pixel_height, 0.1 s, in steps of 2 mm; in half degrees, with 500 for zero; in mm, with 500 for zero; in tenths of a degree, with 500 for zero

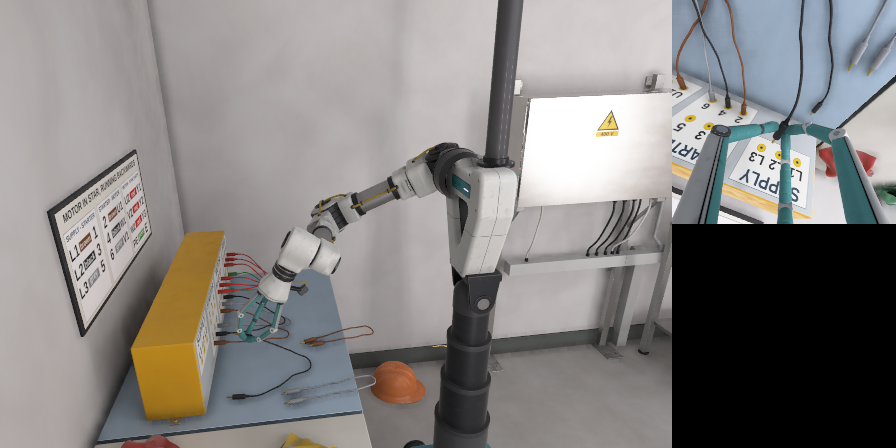R -248 685 986, -51 86 1, -2 0 -100, 7, tips 0 -15 199, 5 5 198, -4 5 198. Base. Camera 1675, -1 36 93, 100 3 0

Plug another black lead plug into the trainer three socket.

R241319500500492498493t500514495i491490495m511490494 B500500500
